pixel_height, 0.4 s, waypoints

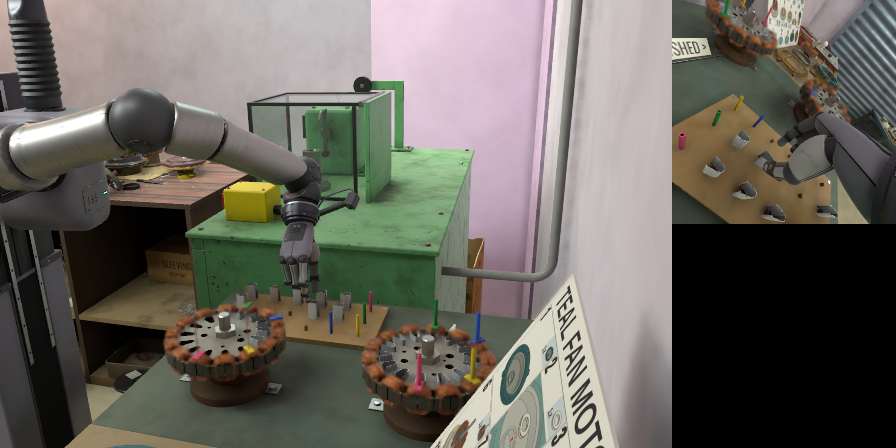R -53 399 876, 16 99 -5, -29 0 -96, 15, tips 12 20 104, 13 58 105, 5 36 62, -8 34 55. Base. Camera 449, -1 31 95, 100 3 0

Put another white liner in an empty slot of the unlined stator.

R311295041500500500501t500501500i500500500m500500500r500500500 B500500500
